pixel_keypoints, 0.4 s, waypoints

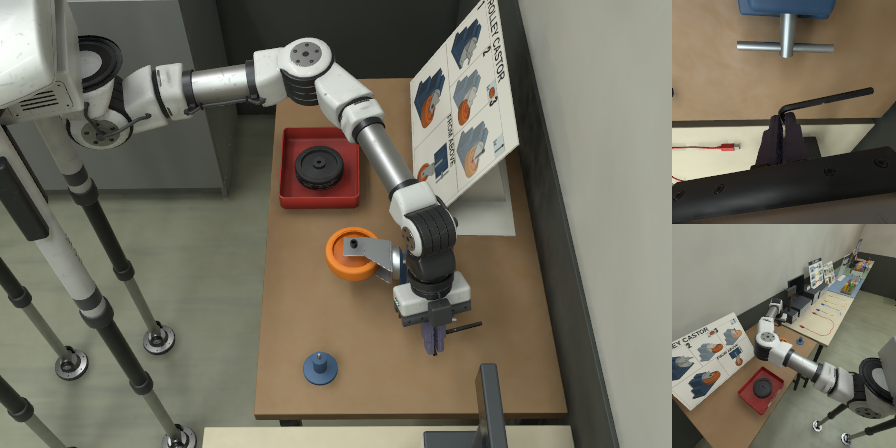R 159 195 1169, 11 83 55, 96 -22 14, 5. Camera 1150, -3 -58 -81

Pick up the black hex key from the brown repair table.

R595574446587644472597633475
